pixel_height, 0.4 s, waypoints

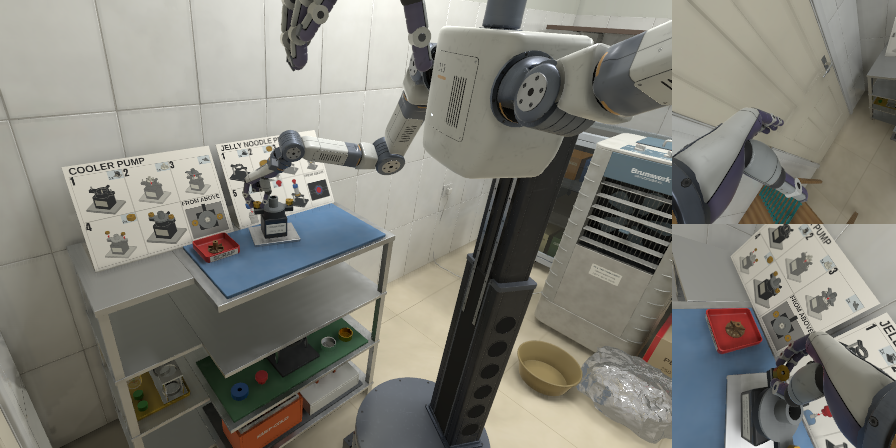R -214 538 1132, 0 100 0, -98 0 21, 18, tips 19 32 123, 24 65 125, 6 64 124, -10 40 62, -21 39 56. L 25 29 379, 0 100 0, 98 0 22, 96, tips 15 12 123, 21 -106 124, 4 -106 125, -13 -107 122, -28 -104 102. Camera 676, 3 47 88, 100 -6 0

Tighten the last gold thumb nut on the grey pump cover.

R257203138500603500485t500511497i499493499m500495499r500501496l500500498 L361055646500500500500
